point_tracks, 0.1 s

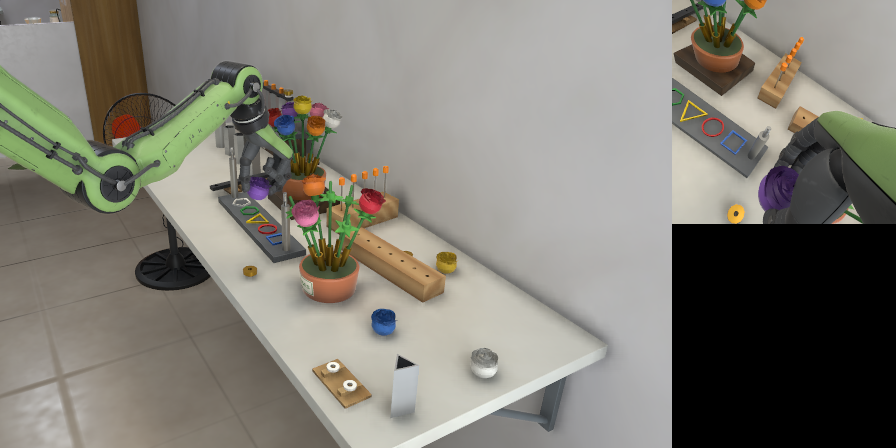R -150 -74 1147, -29 88 37, 78 0 62, 35, tips 15 21 124, 24 72 125, 6 71 125, -10 43 56. Base. Camera 1492, 2 -89 -45
0: (272.9, 126.7, 1.103)
1: (245.1, 184.5, 1.130)
2: (269.6, 185.5, 1.164)
3: (0.015, 0.021, 0.124)
4: (0.024, 0.072, 0.125)
5: (0.006, 0.071, 0.125)
6: (-0.010, 0.043, 0.056)
base: (0.000, 0.000, 0.000)

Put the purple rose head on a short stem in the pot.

0: (290.5, 112.4, 1.055)
1: (260.4, 169.5, 1.096)
2: (280.6, 173.4, 1.114)
3: (0.017, 0.048, 0.116)
4: (0.022, 0.057, 0.121)
5: (0.005, 0.058, 0.120)
